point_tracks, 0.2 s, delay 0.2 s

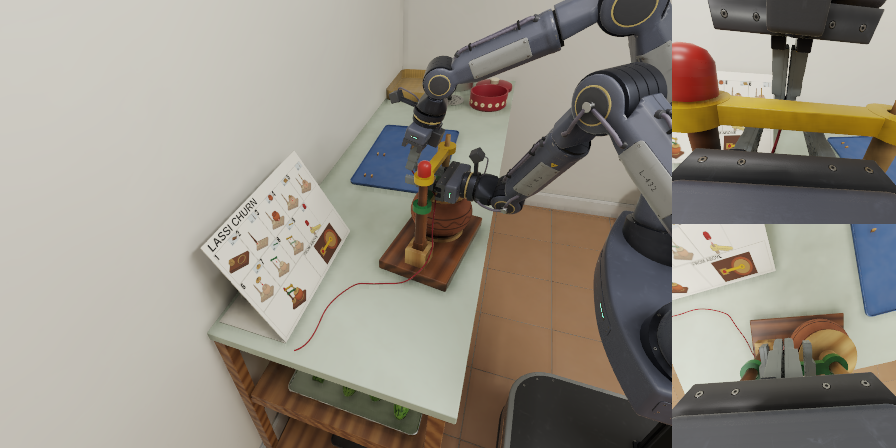R 186 -147 958, -13 68 72, 53 -57 63, 1. L 197 -126 971, -85 -27 46, 52 -57 63, 50. Base. Camera 781, -9 -77 -63
0: (425.2, 120.5, 0.872)
1: (408.9, 165.0, 0.952)
2: (412.4, 160.9, 0.965)
10: (462.3, 183.2, 0.916)
11: (419.6, 165.7, 0.993)
12: (408.5, 179.6, 0.949)
base: (0.000, 0.000, 0.000)

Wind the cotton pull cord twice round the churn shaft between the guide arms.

0: (434.6, 110.1, 0.895)
1: (418.0, 154.4, 0.976)
2: (421.2, 150.7, 0.988)
10: (482.4, 188.6, 0.895)
11: (437.2, 170.3, 0.972)
12: (426.6, 184.7, 0.927)
